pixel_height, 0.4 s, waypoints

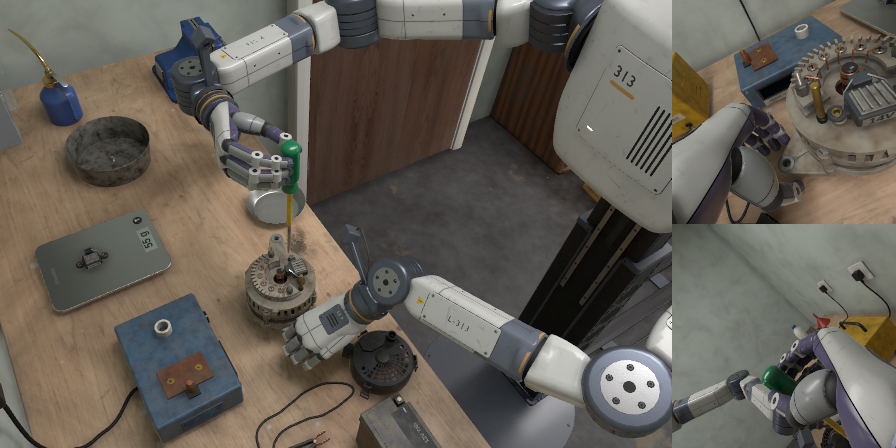R -32 538 567, 95 4 -32, -32 -6 -95, 19, tips 16 33 123, 21 67 126, 5 66 125, -13 65 123, -28 64 109. L 8 862 469, -14 96 24, 86 0 51, 44, tips 15 -17 124, 21 -76 125, 4 -76 125, -12 -76 122, -28 -79 109. Base. Camera 914, 5 77 64, 100 -6 0

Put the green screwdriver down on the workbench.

R287153377499566500485t500524490i500484495m500491497r500497499 L309334052500500500499t500500500m500499500r500500500l500500500 B500500500
